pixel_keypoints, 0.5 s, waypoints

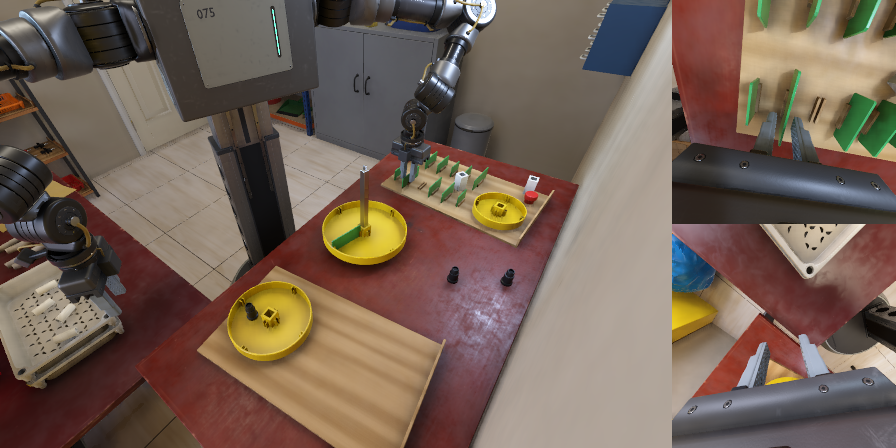R -429 147 652, 5 74 67, -29 -64 72, 42. L 234 -156 1094, 5 74 67, 74 42 -52, 22. Base. Camera 679, -5 -73 -68

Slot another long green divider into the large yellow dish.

R246550500 L574378500573429505568426495 B500500500
